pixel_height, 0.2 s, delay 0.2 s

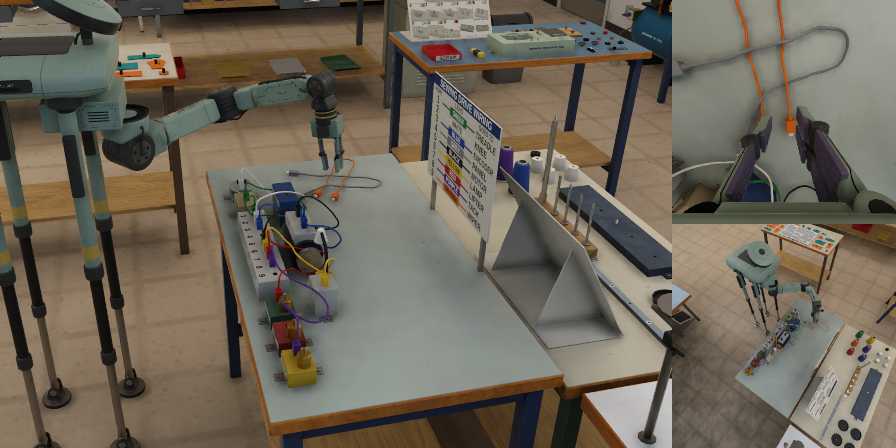R 1 967 2109, 13 99 -5, 93 -14 -35, 31. Base. Camera 1060, 1 49 87, 100 -1 0

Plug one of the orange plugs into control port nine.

R335174069494489518500 B500500500
